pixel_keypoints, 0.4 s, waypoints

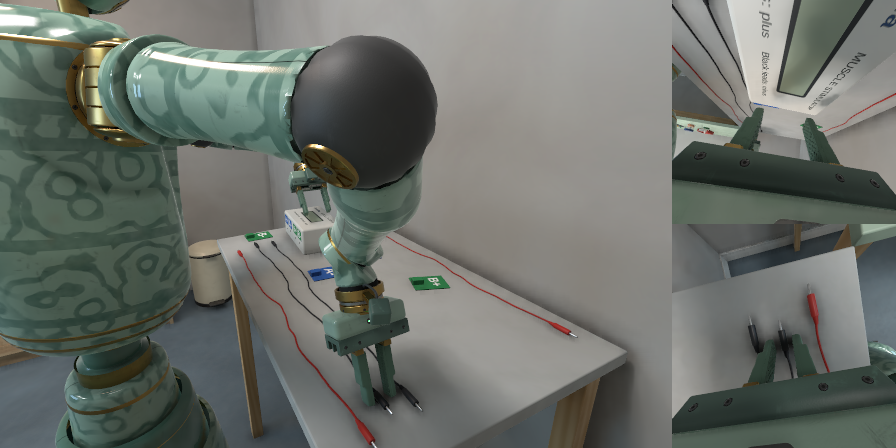R 60 235 504, 18 98 1, -89 17 -42, 24. L -55 -42 1021, 26 90 -35, 93 -15 33, 56. Base. Camera 400, -3 -95 -32

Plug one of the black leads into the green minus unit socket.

R525626499553742498530758503 L470424500 B500500500
